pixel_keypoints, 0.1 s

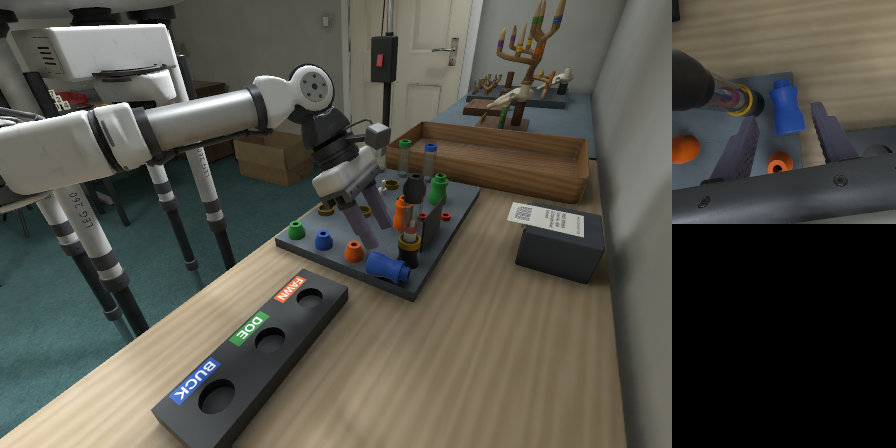R 65 10 496, 48 84 25, -47 49 -73, 51. Camera 387, -4 -84 -54

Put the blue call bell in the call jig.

R505430528
